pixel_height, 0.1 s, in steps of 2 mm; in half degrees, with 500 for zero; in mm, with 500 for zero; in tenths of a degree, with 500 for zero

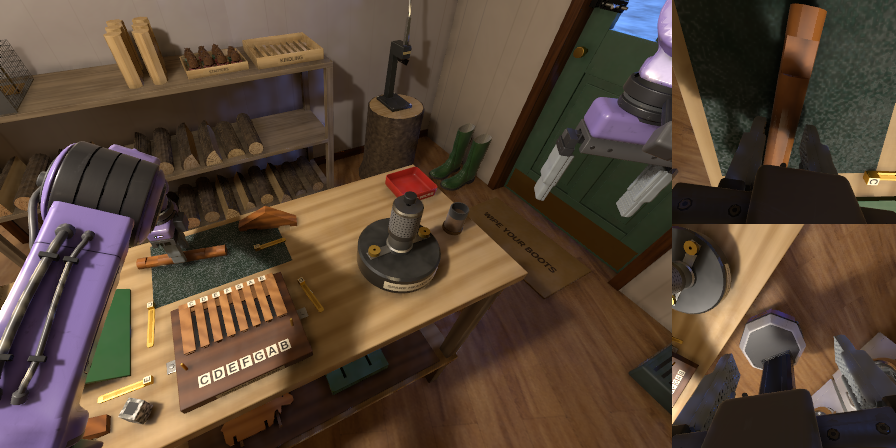R 341 281 319, 0 100 0, 95 0 -32, 94. L -386 603 477, 0 100 -1, 21 -1 -98, 35. Base. Camera 1489, 0 73 69, 100 0 0

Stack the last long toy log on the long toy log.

R584195604 L182254434500500500500 B500500500
